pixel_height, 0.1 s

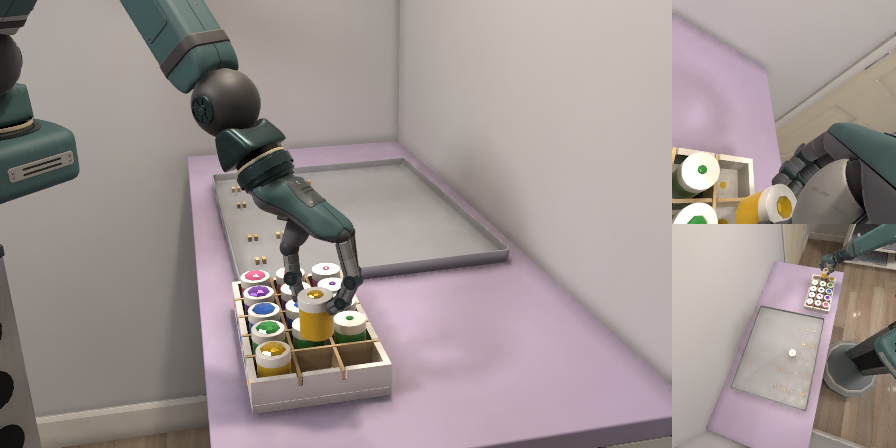R -27 380 747, -5 99 -9, 88 0 -47, 33, tips 15 22 124, 21 69 125, 4 71 125. Base. Camera 504, -1 37 93, 100 2 0

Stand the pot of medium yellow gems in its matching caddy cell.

R316295124500500500485t501509499i500494499m501497499 B500500500
